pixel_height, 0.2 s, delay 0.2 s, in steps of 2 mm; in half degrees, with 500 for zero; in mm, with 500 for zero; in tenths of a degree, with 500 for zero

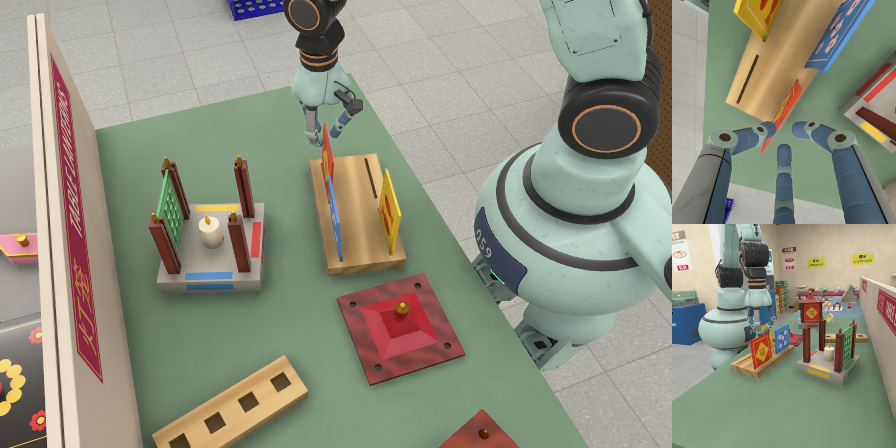R -19 672 748, 3 100 1, -99 3 -15, 22, tips 0 -19 147, 16 10 147, -17 10 147. Base. Camera 1630, 0 78 62, 100 -1 0

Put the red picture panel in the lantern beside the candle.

R325141467499499504491t500505500i496498500m504497500 B500500500
